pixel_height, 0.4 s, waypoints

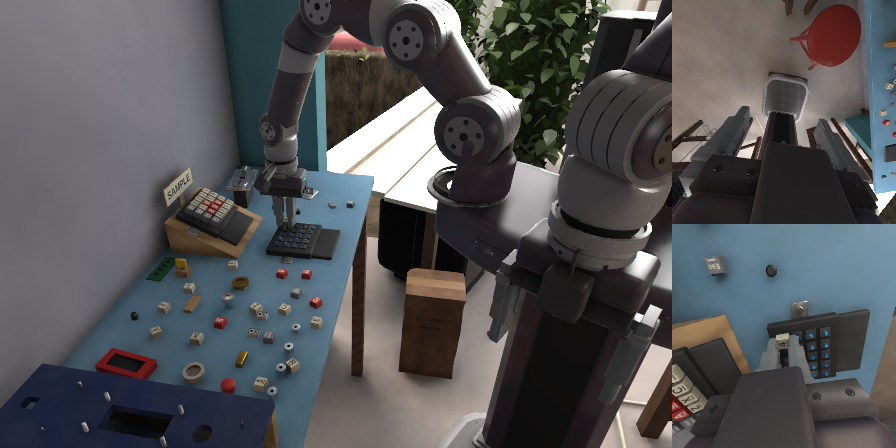R -120 548 899, 0 100 0, 98 0 -19, 16. L 202 336 304, 0 100 0, -72 0 69, 94. Base. Camera 585, -1 53 85, 100 1 0

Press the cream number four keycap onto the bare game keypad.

R285221032500500500512 L549351250500500500500 B500500500
